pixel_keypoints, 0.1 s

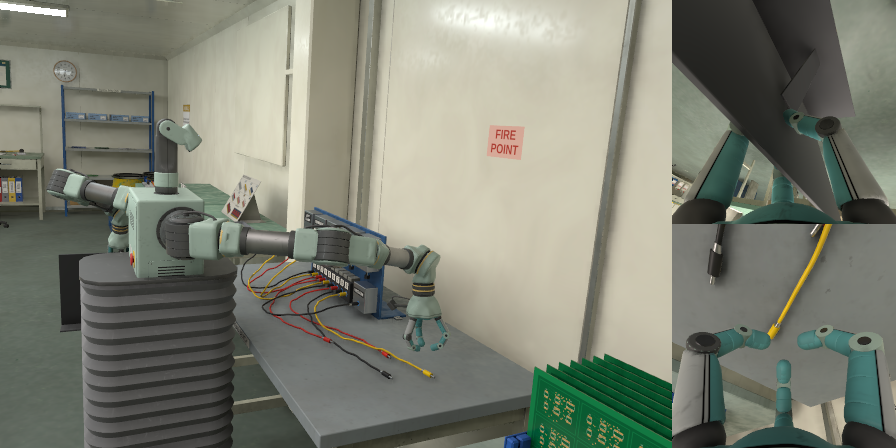R 238 337 1501, 2 100 8, 81 -6 58, 34, tips 0 -25 133, 21 12 132, -22 12 133. L -852 163 2195, -17 90 39, 41 43 -80, 0, tips 0 7 147, 5 -6 146, -4 -6 145. Base. Camera 650, 6 -98 -18

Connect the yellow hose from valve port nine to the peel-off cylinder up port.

R585644506579712507591707504t500500500i500500500m500500500 L285518499286566489283552510t500462468i460526451m538526454 B500500500
